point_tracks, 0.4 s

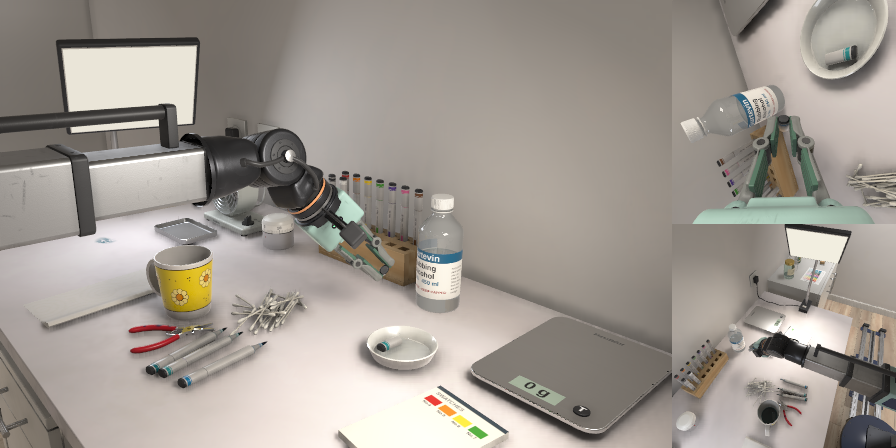R 58 57 863, 62 60 50, -66 75 -8, 14. Camera 422, -1 -95 -32
0: (323.0, 211.2, 0.802)
1: (383.6, 253.7, 0.864)
2: (368.2, 271.5, 0.862)

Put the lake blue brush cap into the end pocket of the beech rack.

0: (324.6, 203.1, 0.845)
1: (379.6, 235.1, 0.921)
2: (379.3, 251.1, 0.902)
